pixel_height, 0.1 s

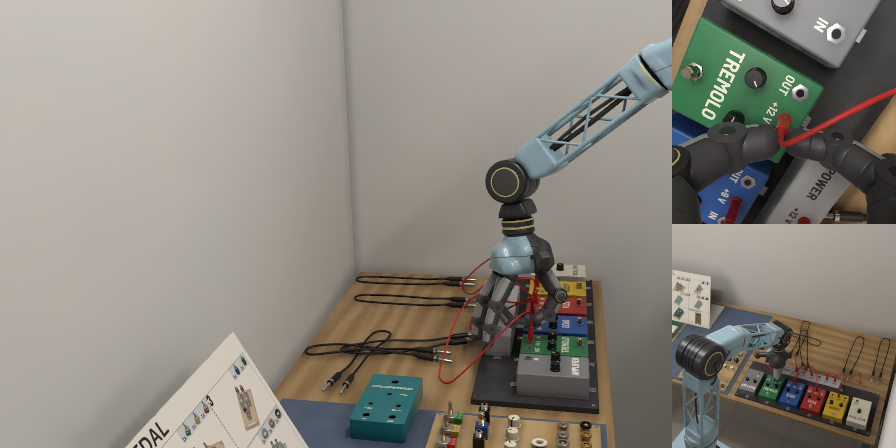R 332 638 1499, 8 98 -18, -98 5 -20, 2, tips 0 -15 159, 30 94 177, 0 11 160, -30 94 176. Base. Camera 722, -1 27 96, 100 5 0

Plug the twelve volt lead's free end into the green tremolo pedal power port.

R528328078506500503498t500524482i500500500m500466474r500500500 B500500500
